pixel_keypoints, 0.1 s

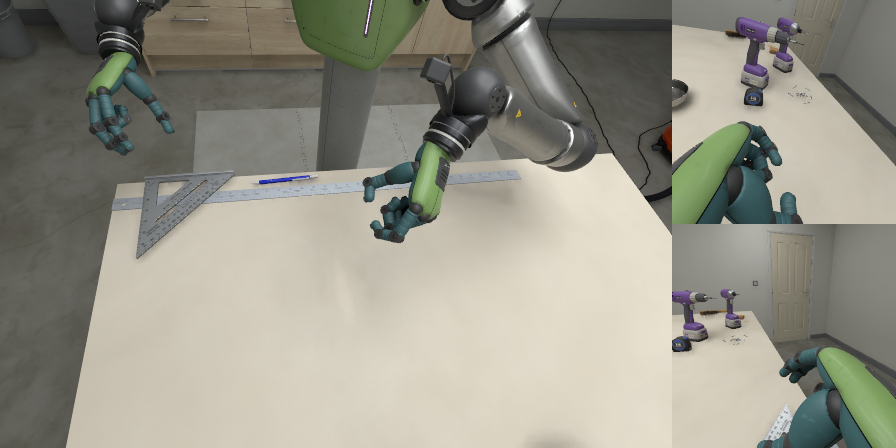R -321 -150 567, 42 83 38, -39 54 -75, 76, tips 15 2 124, 24 92 126, 6 93 125, -10 40 66, -21 39 60. L 44 -13 491, -80 38 47, -16 -88 45, 19, tips 16 -22 106, 17 -69 106, 6 -44 73, -10 -40 64, -21 -39 58. Camera 604, 10 -50 -86

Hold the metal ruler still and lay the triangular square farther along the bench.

R264274495331362512297394517t500500501i500500500m500500500l500500500 L582412527512453544517490539t500504500i499495501m500500502r500500502l501500501
